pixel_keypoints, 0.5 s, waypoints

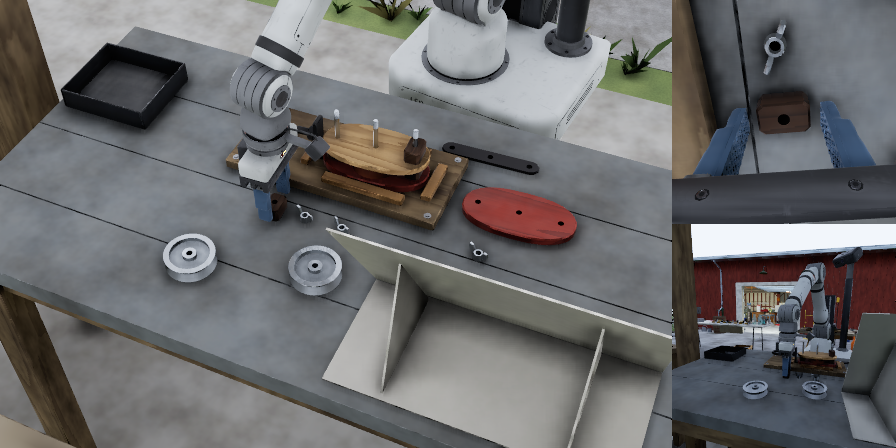R -97 -39 1515, 3 68 73, -39 69 -61, 54. Base. Camera 1932, -4 -68 -73

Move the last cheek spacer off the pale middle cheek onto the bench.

R437302453 B500500500
